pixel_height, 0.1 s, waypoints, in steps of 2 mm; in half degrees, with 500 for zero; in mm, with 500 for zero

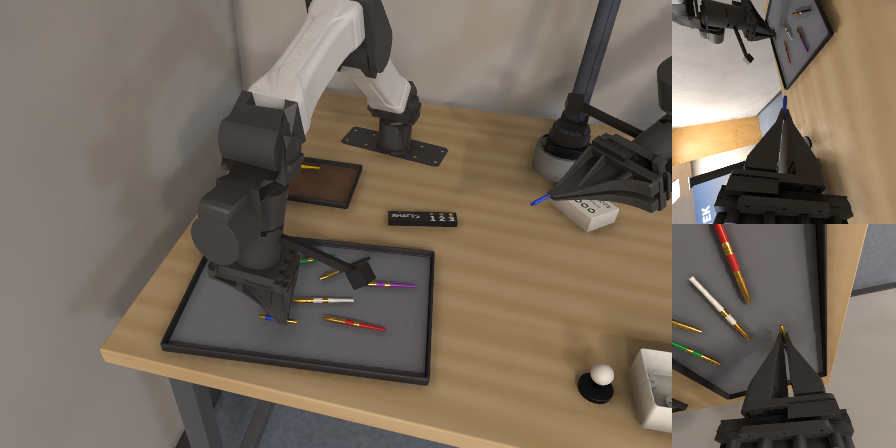R -70 567 492, -16 99 -6, -21 -9 -97, 5. L 287 449 598, -79 43 -43, 41 90 15, 3. Camera 1398, 0 64 77, 100 0 0

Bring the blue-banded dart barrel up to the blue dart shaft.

R314289435496451498495 L557191474500500500497
